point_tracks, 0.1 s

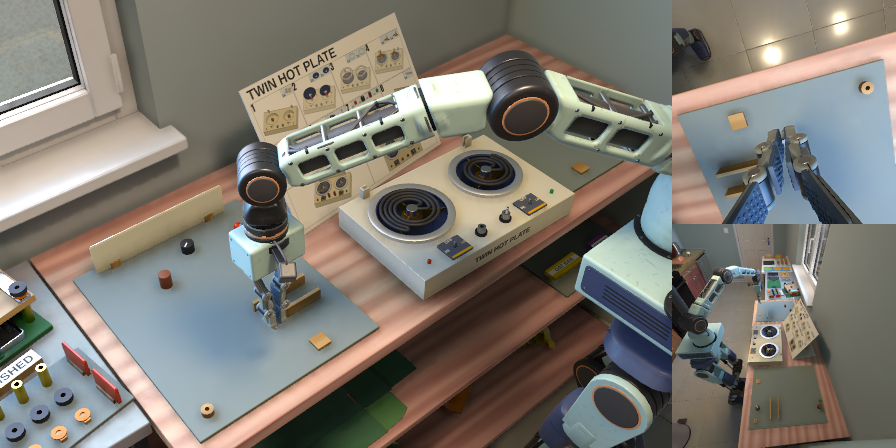R -98 141 1265, 1 74 67, -78 43 -46, 4. Base. Camera 1085, -1 -75 -67
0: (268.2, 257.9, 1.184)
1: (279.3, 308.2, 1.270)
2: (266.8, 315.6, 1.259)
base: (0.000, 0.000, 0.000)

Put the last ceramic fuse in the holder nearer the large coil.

0: (268.1, 257.9, 1.184)
1: (278.1, 308.9, 1.269)
2: (267.8, 315.0, 1.260)
base: (0.000, -0.032, 0.000)
